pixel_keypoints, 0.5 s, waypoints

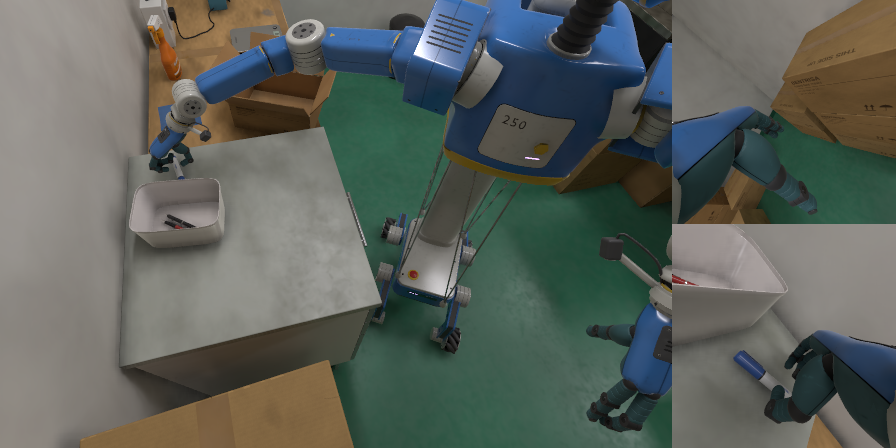R -455 -158 1011, -4 51 86, -88 38 -27, 18, tips 17 23 107, 17 70 108, 7 43 74. L 368 208 502, -4 51 86, 30 -81 50, 96, tips 15 12 123, 21 -106 124, 4 -106 125. Base. Camera 1731, 4 -51 -86

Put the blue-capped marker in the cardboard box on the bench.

R328384529t500500500i500500500m500500500 L829693500755659500761784500 B500500500
